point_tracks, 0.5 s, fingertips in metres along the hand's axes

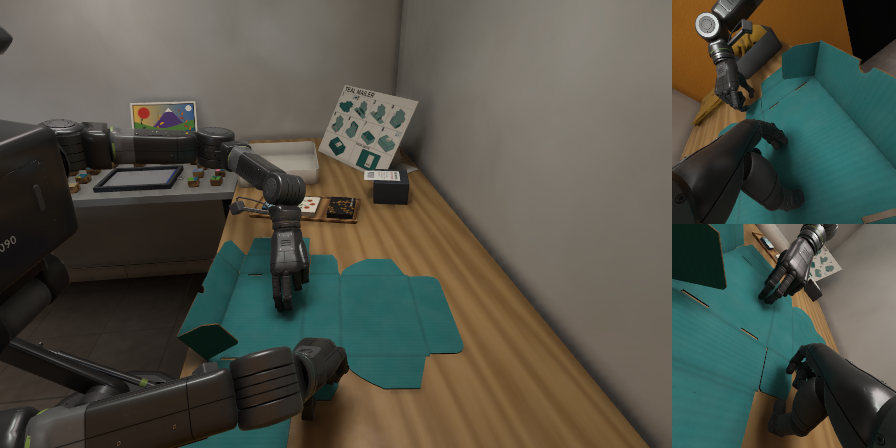R -28 267 584, 20 80 57, 21 -61 77, 25, tips 17 19 106, 17 74 108, 6 44 74, -10 40 66, -21 39 59. L -111 148 777, 2 86 50, -11 -50 86, 70, tips 15 -3 124, 24 -88 125, 6 -88 125, -10 -41 65, -21 -40 58. Base. Camera 539, -1 -86 -51
0: (298.7, 343.0, 0.515)
1: (314.4, 401.5, 0.567)
2: (321.4, 375.1, 0.601)
3 thumb: (0.017, 0.019, 0.106)
4 index: (0.017, 0.074, 0.108)
5 middle: (0.006, 0.044, 0.074)
6 ring: (-0.010, 0.040, 0.066)
7 little: (-0.021, 0.039, 0.059)
10: (278.3, 245.4, 0.716)
11: (283.8, 278.6, 0.815)
12: (283.3, 306.4, 0.738)
13 thumb: (0.015, -0.003, 0.124)
14 index: (0.024, -0.088, 0.125)
15 middle: (0.006, -0.088, 0.125)
16 ring: (-0.010, -0.041, 0.065)
17 little: (-0.021, -0.040, 0.058)
base: (0.000, 0.000, 0.000)

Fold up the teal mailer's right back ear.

0: (299.3, 343.8, 0.533)
1: (315.1, 398.9, 0.587)
2: (321.5, 373.3, 0.621)
4 index: (0.017, 0.074, 0.107)
6 ring: (-0.010, 0.041, 0.066)
7 little: (-0.021, 0.040, 0.059)
10: (278.5, 250.3, 0.725)
11: (283.5, 282.8, 0.823)
12: (282.9, 310.2, 0.747)
13 thumb: (0.015, -0.005, 0.124)
15 middle: (0.006, -0.089, 0.126)
